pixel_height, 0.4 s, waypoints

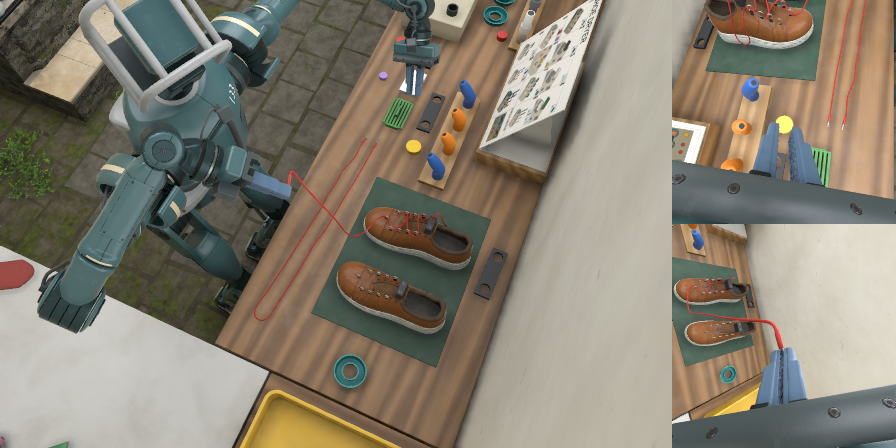R -109 829 452, 81 58 -7, 55 -80 -24, 2. L 180 1192 949, -2 81 -59, -87 27 41, 13. Base. Camera 1392, -2 90 43, 100 2 0

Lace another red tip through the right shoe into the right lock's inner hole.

R316140593510489500499 L415081204501500502501 B499500500
